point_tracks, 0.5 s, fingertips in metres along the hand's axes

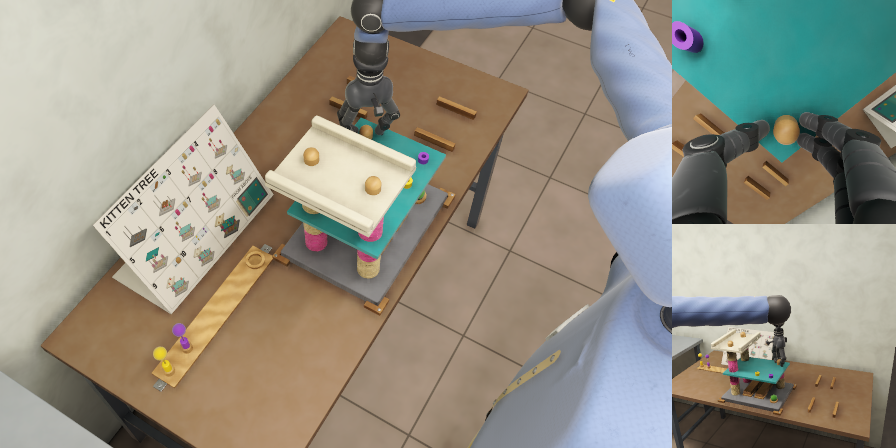R 77 -230 1711, 1 57 82, -98 17 -11, 37, tips 0 -31 176, 15 29 178, -15 29 178. Base. Camera 1501, -1 -56 -83
0: (368.0, 94.2, 1.612)
1: (377.9, 127.5, 1.714)
2: (355.1, 131.1, 1.708)
3 thumb: (0.000, -0.031, 0.176)
4 index: (0.015, 0.029, 0.178)
5 middle: (-0.015, 0.029, 0.178)
base: (0.000, 0.000, 0.000)

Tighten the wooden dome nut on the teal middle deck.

0: (367.4, 93.0, 1.614)
1: (370.6, 120.5, 1.727)
2: (361.5, 136.3, 1.698)
